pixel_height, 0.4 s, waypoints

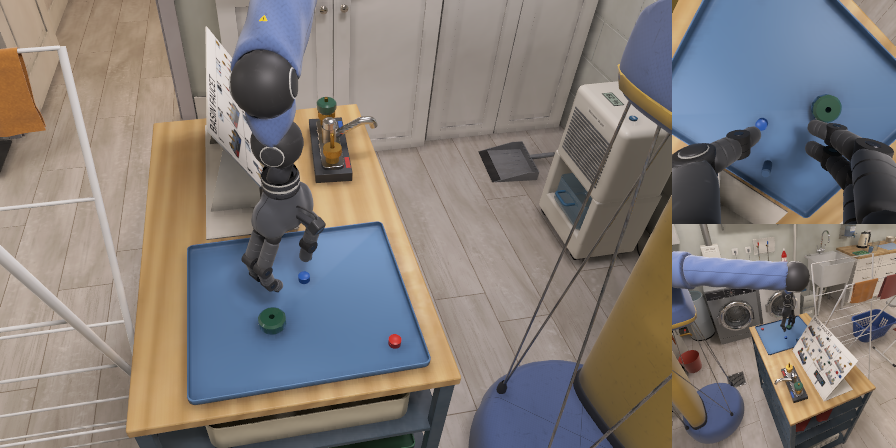R -83 752 690, 1 100 0, -70 1 -71, 60, tips 0 -42 177, 15 40 178, -15 40 178. Camera 837, 0 69 73, 100 0 0

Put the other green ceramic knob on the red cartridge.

R271298076499498501501t500500500i500500500m500501500
